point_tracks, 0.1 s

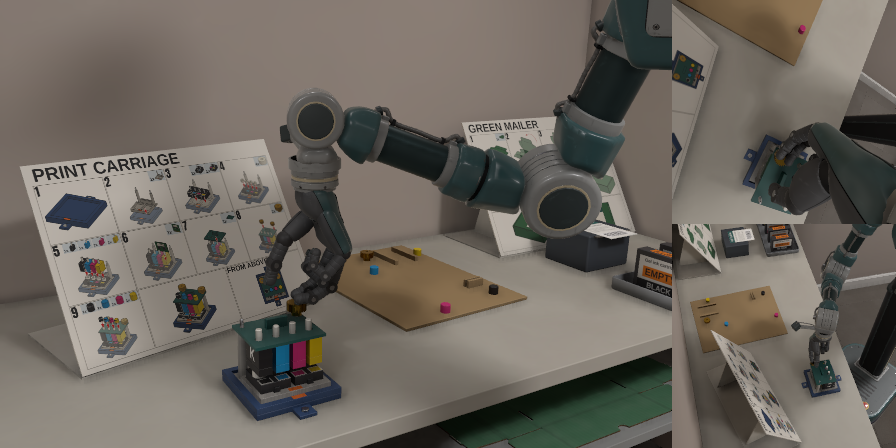R -65 80 913, -57 82 2, 75 51 42, 31, tips 15 24 124, 24 70 125, 6 70 125, -10 40 66, -21 39 60. Base. Camera 445, 1 -97 -26
0: (338.3, 208.7, 0.910)
1: (270.4, 274.5, 0.902)
2: (300.6, 293.0, 0.923)
3: (0.015, 0.024, 0.124)
4: (0.024, 0.070, 0.125)
5: (0.006, 0.070, 0.125)
6: (-0.010, 0.040, 0.066)
7: (-0.021, 0.039, 0.060)
base: (0.000, 0.000, 0.000)

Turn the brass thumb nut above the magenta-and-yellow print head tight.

0: (338.6, 212.3, 0.911)
1: (268.9, 277.0, 0.900)
2: (302.8, 297.8, 0.924)
4: (0.024, 0.077, 0.127)
5: (0.007, 0.075, 0.127)
